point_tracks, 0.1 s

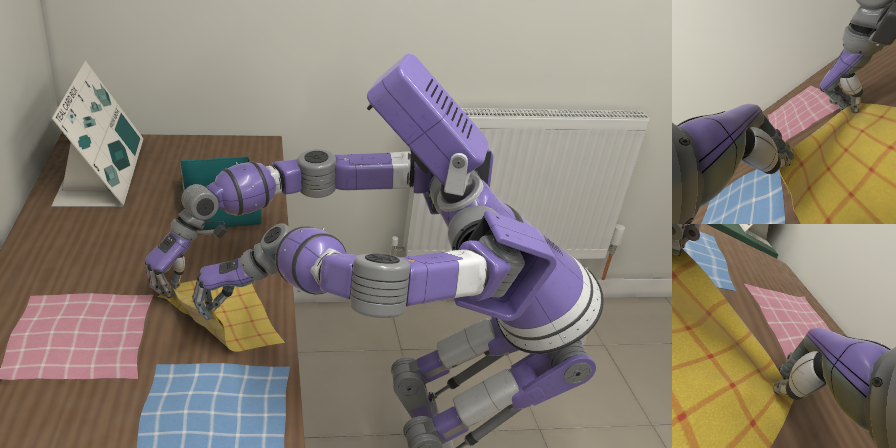R -386 155 1642, -7 84 53, -72 33 -61, 0, tips 15 36 125, 21 49 125, 8 49 126, -13 47 122. L -264 172 1481, -31 81 49, 95 21 25, 0, tips 13 -42 123, 21 -45 124, 2 -50 126, -12 -46 121. Base. Camera 1051, 6 -84 -54
0: (164.4, 247.3, 1.579)
1: (171.3, 288.6, 1.649)
2: (163.8, 291.9, 1.636)
3: (0.015, 0.036, 0.125)
4: (0.021, 0.049, 0.125)
5: (0.008, 0.049, 0.126)
6: (-0.013, 0.047, 0.122)
10: (221.6, 260.4, 1.423)
11: (212.9, 306.8, 1.484)
12: (203.4, 305.0, 1.479)
13: (0.013, -0.042, 0.123)
14: (0.021, -0.045, 0.124)
15: (0.002, -0.050, 0.126)
16: (-0.012, -0.046, 0.121)
base: (0.000, 0.000, 0.000)

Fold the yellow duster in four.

0: (164.6, 249.1, 1.581)
1: (171.7, 290.3, 1.651)
2: (164.2, 293.6, 1.639)
3: (0.019, 0.071, 0.108)
4: (0.019, 0.029, 0.115)
5: (0.005, 0.038, 0.120)
6: (-0.013, 0.048, 0.122)
10: (221.3, 260.6, 1.423)
11: (212.7, 306.9, 1.484)
12: (203.2, 305.2, 1.479)
13: (0.019, -0.071, 0.108)
14: (0.018, -0.028, 0.115)
15: (0.005, -0.039, 0.120)
